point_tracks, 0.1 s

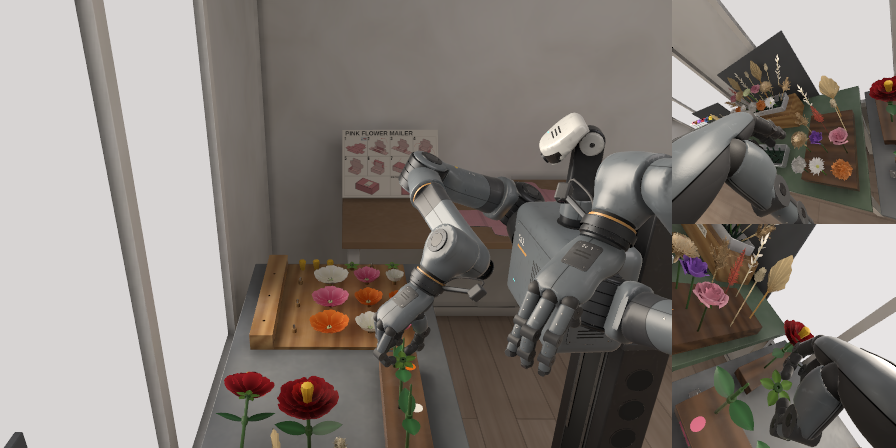R 115 243 1015, 0 90 43, -90 18 -39, 11, tips 17 28 107, 26 68 109, 6 44 69, -13 41 61. L 276 144 727, 0 91 42, 80 -25 55, 96, tips 17 13 122, 29 -106 123, 6 -107 125, -18 -107 121. Base. Camera 910, -1 -91 -42
0: (401.6, 301.0, 0.964)
1: (405.6, 354.5, 1.021)
2: (390.8, 359.3, 1.009)
3: (0.017, 0.028, 0.107)
4: (0.026, 0.068, 0.109)
5: (0.006, 0.044, 0.069)
6: (-0.013, 0.041, 0.061)
10: (563.0, 251.7, 0.677)
11: (572.5, 318.1, 0.759)
12: (519.9, 350.5, 0.695)
13: (0.017, 0.013, 0.122)
14: (0.029, -0.106, 0.123)
15: (0.006, -0.107, 0.125)
16: (-0.018, -0.107, 0.121)
base: (0.000, 0.000, 0.000)

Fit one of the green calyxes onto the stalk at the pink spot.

0: (403.5, 303.9, 0.961)
1: (406.9, 357.5, 1.018)
2: (393.2, 362.0, 1.007)
3: (0.017, 0.030, 0.106)
4: (0.026, 0.066, 0.108)
10: (563.1, 251.6, 0.677)
11: (572.6, 318.0, 0.759)
12: (520.0, 350.4, 0.695)
